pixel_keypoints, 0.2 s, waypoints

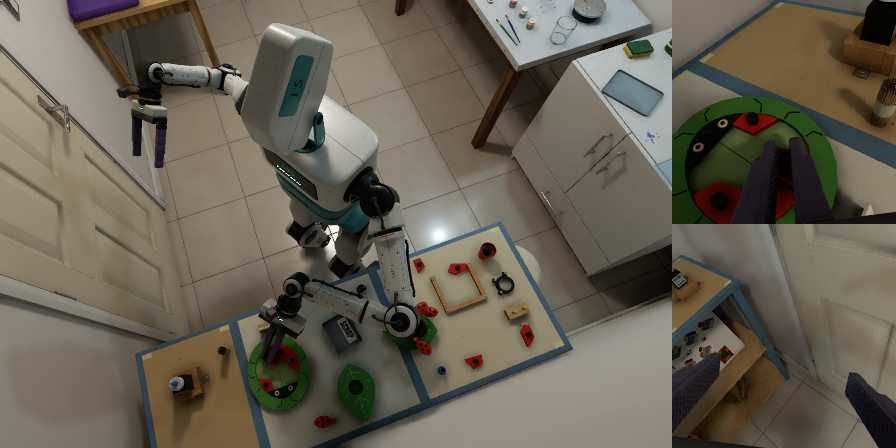R -590 -207 1301, -18 93 33, -75 -35 56, 128. L -205 393 1240, -37 86 34, -86 -46 21, 13. Base. Camera 1339, -3 -38 -92

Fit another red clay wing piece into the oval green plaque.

R313343500 L444648507428692506434697508 B500500500
